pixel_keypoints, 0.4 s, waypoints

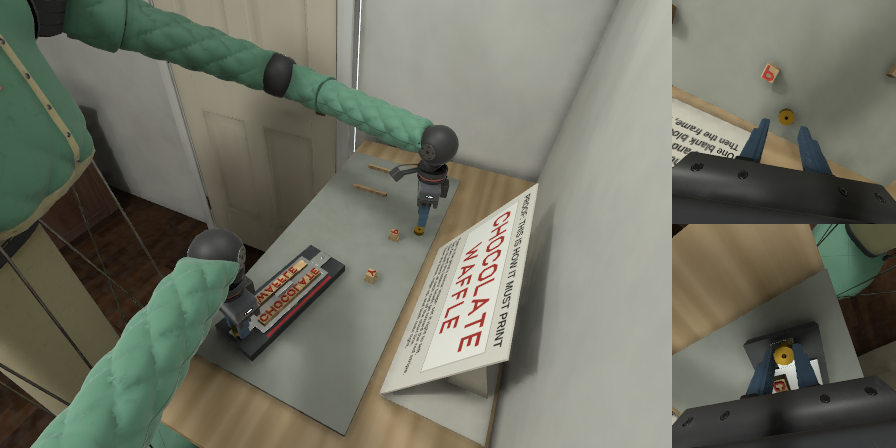R -194 203 745, -1 73 68, -74 -46 48, 25. L 223 -21 970, -1 74 68, 19 -66 72, 40. Base. Camera 709, 1 -74 -67

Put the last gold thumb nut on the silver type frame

R391595500408660501396643498 L590452535 B500500500
